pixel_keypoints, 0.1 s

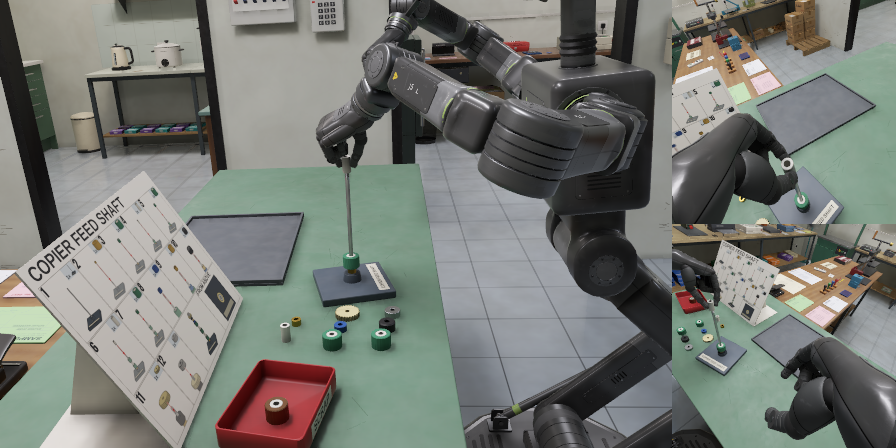R 115 -308 1368, 19 98 -6, -95 16 -28, 26, tips 15 18 124, 15 75 125, 6 44 74, -10 40 66, -21 39 59. L 18 -114 1101, 14 69 71, 98 3 -22, 3, tips 15 -34 124, 16 -59 125, 7 -45 63, -10 -42 56, -22 -41 51. Base. Camera 540, -6 -93 -35

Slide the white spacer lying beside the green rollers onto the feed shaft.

R540219500560294501539297499t500500500i500500500m500500500r500500500l500500500 L500323500514405501504405500t501487496i502512496r500500500l500500500 B500500500
